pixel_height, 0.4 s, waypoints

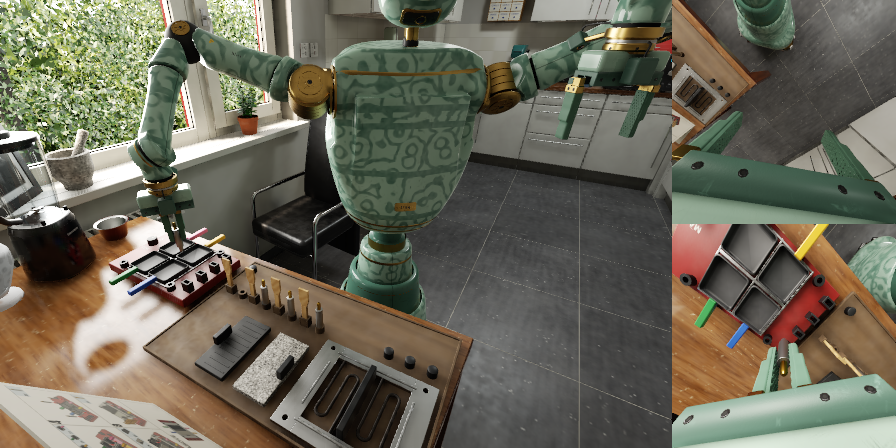R -394 425 701, 1 100 1, 91 -1 41, 15. L 444 141 573, 0 100 0, 99 0 11, 110. Base. Camera 595, 0 49 87, 100 0 0

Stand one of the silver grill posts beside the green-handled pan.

R133238135500512501485 L595129454 B500500500
